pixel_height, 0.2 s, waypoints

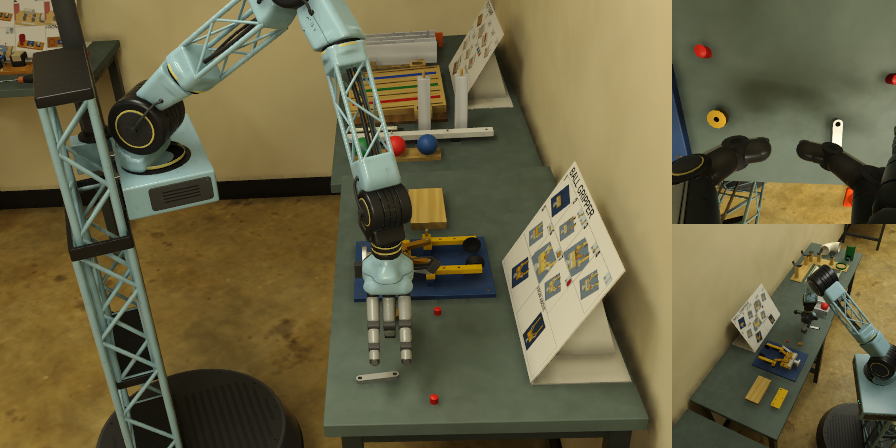R 34 1044 1313, 0 100 0, -5 0 -100, 27, tips 0 -26 158, 30 125 157, 0 24 160, -30 122 159. Camera 1113, -4 52 85, 100 7 0

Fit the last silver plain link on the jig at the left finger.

R383344056500491499501t500500500i500500500m500500500r500503497
